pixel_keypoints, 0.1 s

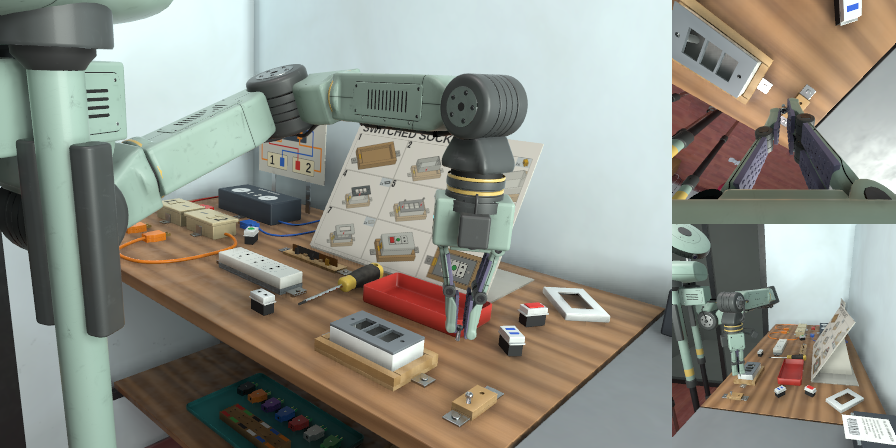R 148 111 686, -4 96 26, 99 8 -14, 8. Base. Camera 384, 4 -96 -27

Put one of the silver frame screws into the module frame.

R600478540582620531600619544 B500500500
